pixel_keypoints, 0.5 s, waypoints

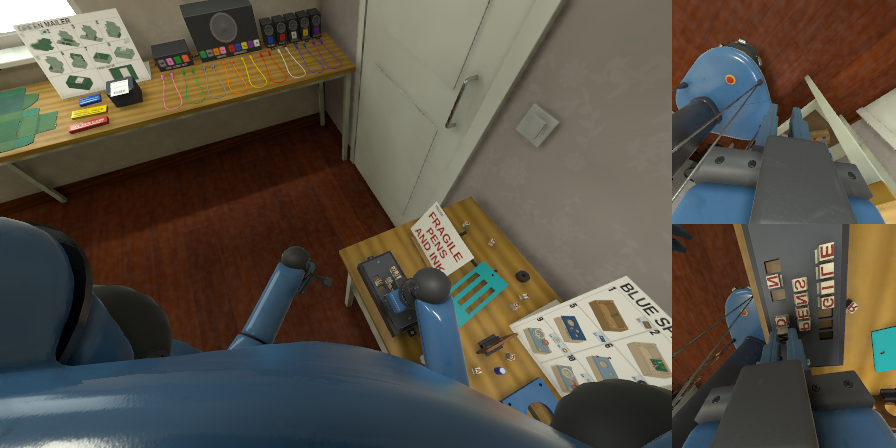R 160 221 740, -15 43 89, 91 -30 29, 13. L -108 210 909, 0 51 86, 51 -74 44, 20. Base. Camera 1586, 0 -51 -86

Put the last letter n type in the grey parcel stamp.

R568601508552620507560614502 L464572501471583501464597501 B500500500
